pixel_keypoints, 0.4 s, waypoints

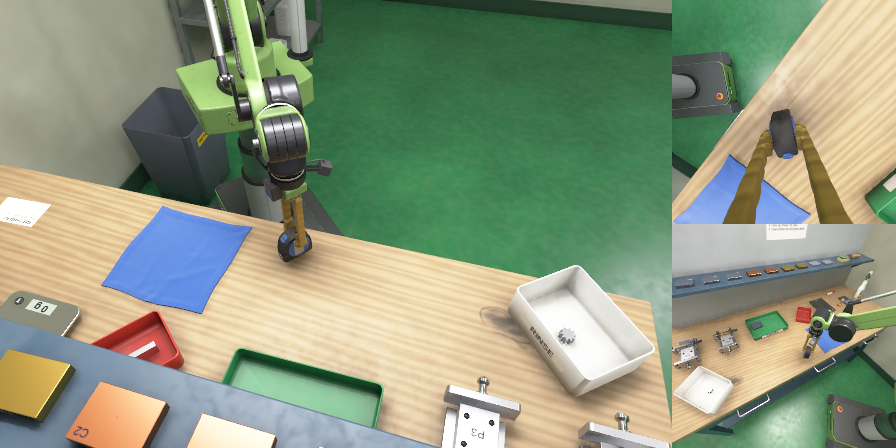R -88 19 996, 1 66 75, 57 61 -54, 31. Camera 837, -2 -66 -75

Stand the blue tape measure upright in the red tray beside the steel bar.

R432432433434489436444506442
